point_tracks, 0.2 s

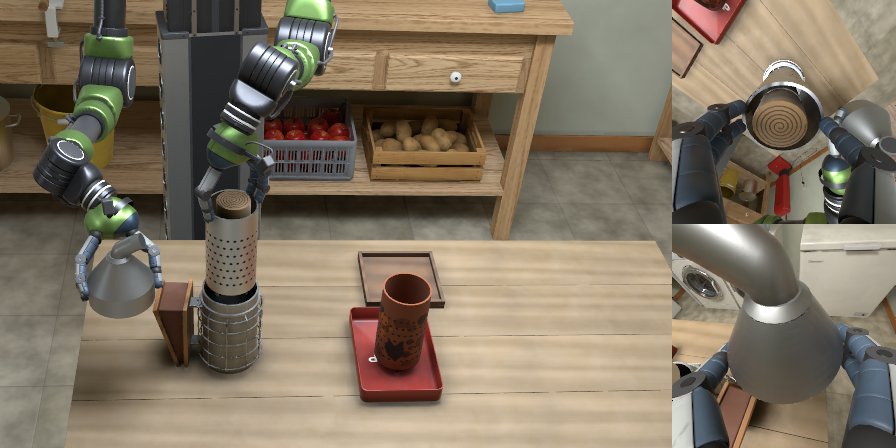R -356 101 1633, 21 93 -30, -95 12 -27, 101, tips 0 -59 146, 12 59 147, -12 59 147. L -172 -35 1631, -7 79 61, -71 39 -59, 79, tips 0 48 145, 12 -48 146, -12 -48 146. Base. Camera 2220, 8 -79 -61
0: (110.2, 216.6, 1.669)
1: (156.9, 278.5, 1.649)
2: (82.9, 288.9, 1.616)
3: (0.000, -0.059, 0.146)
4: (0.012, 0.059, 0.147)
5: (-0.012, 0.059, 0.147)
10: (231.8, 141.1, 1.558)
11: (207.6, 213.4, 1.602)
12: (253.9, 191.0, 1.660)
13: (0.000, 0.048, 0.145)
14: (0.012, -0.048, 0.146)
15: (-0.012, -0.048, 0.146)
base: (0.000, 0.000, 0.000)

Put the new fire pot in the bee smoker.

0: (110.2, 216.4, 1.669)
1: (152.4, 279.0, 1.647)
2: (87.5, 288.0, 1.618)
3: (0.000, -0.032, 0.146)
4: (0.012, 0.033, 0.148)
5: (-0.012, 0.032, 0.148)
10: (231.4, 150.3, 1.568)
11: (211.3, 220.0, 1.617)
12: (250.4, 200.6, 1.666)
13: (0.000, 0.018, 0.141)
14: (0.012, -0.023, 0.144)
15: (-0.012, -0.023, 0.144)
